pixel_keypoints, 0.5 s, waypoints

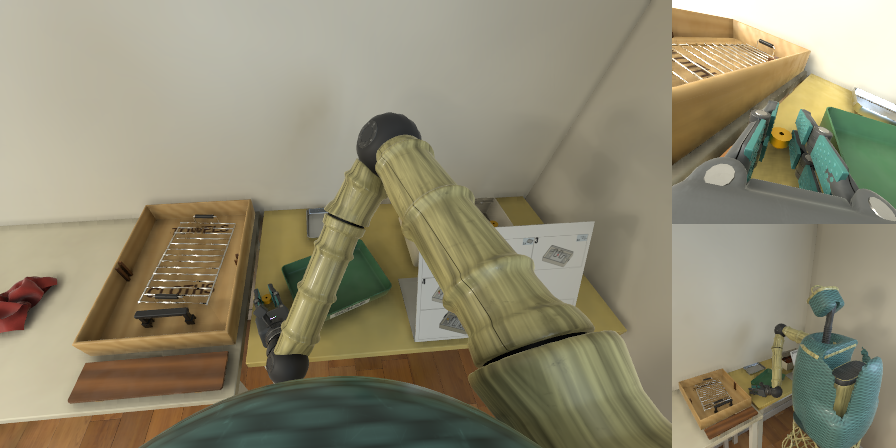R -192 201 801, -40 -40 83, 91 -31 29, 26. Base. Head -4 47. Camera 764, 0 -68 -73

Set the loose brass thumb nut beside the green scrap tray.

R442661520425615511438607508 B500500500 E500501
